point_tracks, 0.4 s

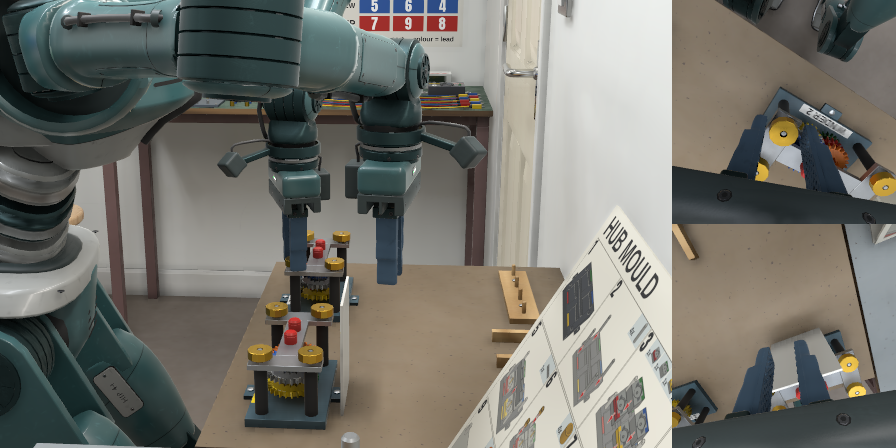R 57 46 1025, 1 96 28, -23 27 -93, 21. L -54 42 1271, 0 96 28, -24 -27 93, 33. Base. Camera 485, -1 -96 -28
0: (389.8, 155.6, 0.992)
1: (392.2, 261.1, 1.044)
2: (385.3, 273.3, 1.006)
10: (292.4, 165.8, 1.237)
11: (289.9, 249.4, 1.296)
12: (297.9, 261.7, 1.246)
base: (0.000, 0.000, 0.000)

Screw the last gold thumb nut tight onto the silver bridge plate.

0: (389.8, 155.5, 0.991)
1: (392.3, 261.0, 1.044)
2: (385.4, 273.3, 1.006)
10: (292.3, 165.9, 1.237)
11: (287.7, 253.8, 1.278)
12: (300.1, 257.2, 1.264)
